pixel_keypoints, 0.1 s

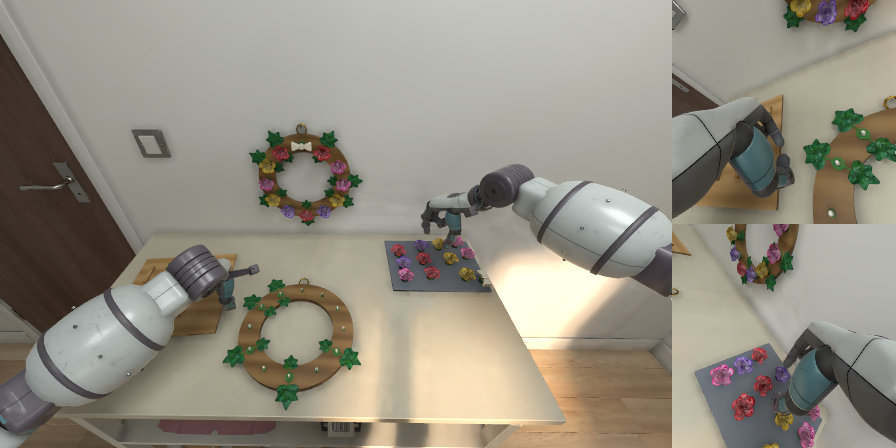R 296 33 821, -1 78 62, -50 -54 68, 34, tips 21 20 153, 22 95 154, 8 54 93. L -289 201 760, 1 80 61, 42 55 -73, 7, tips 24 -39 133, 26 -78 136, 9 -54 92. Base. Head 0 38. Camera 670, 0 -79 -62

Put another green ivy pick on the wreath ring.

R609464500605521504593509496t500500500i500500500m500501500 L362549536375598538373592527t500500500i500500500m500500500 B500500500
